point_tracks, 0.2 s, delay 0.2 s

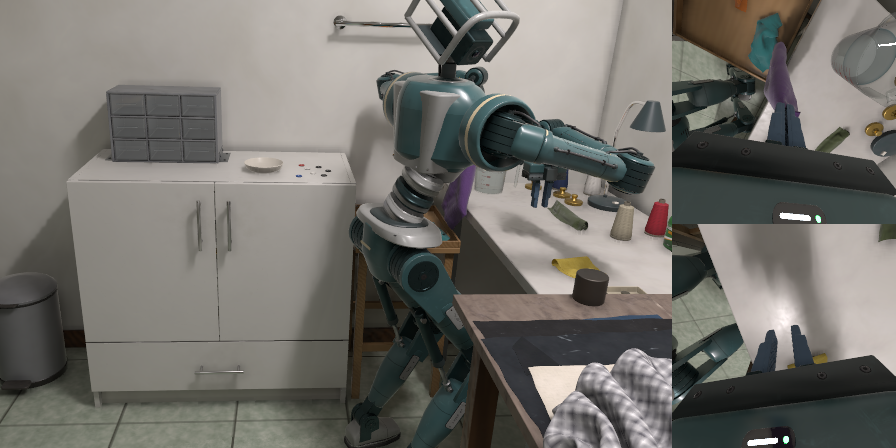R 581 -60 1756, -3 94 35, 99 -3 16, 21. L 447 -279 2055, -3 94 35, 94 -9 34, 1. Base. Camera 1416, 4 -94 -35
0: (544.8, 161.0, 1.714)
1: (531.9, 202.0, 1.752)
2: (545.3, 201.7, 1.759)
10: (472.7, 103.3, 2.014)
11: (471.5, 139.3, 2.059)
12: (466.0, 139.5, 2.052)
base: (0.000, 0.000, 0.000)

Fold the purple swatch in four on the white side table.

0: (544.8, 161.0, 1.714)
1: (531.9, 202.1, 1.752)
2: (545.3, 201.7, 1.759)
10: (491.4, 87.7, 1.962)
11: (489.6, 124.9, 2.007)
12: (484.2, 125.1, 2.001)
